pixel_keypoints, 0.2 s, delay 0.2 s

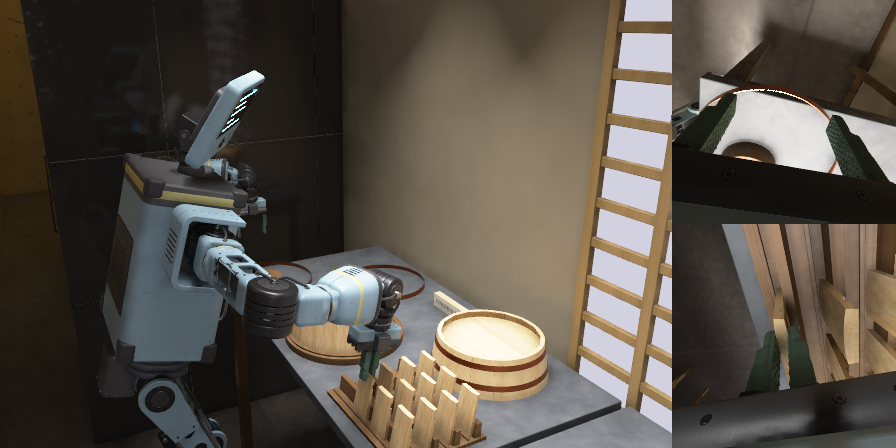R 71 341 1408, -15 96 23, 88 2 48, 10. L -312 29 2283, 2 95 30, 89 -16 44, 88. Base. Camera 884, -1 -95 -32

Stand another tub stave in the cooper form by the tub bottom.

R539609485527685487534683484 L413463500 B500500500
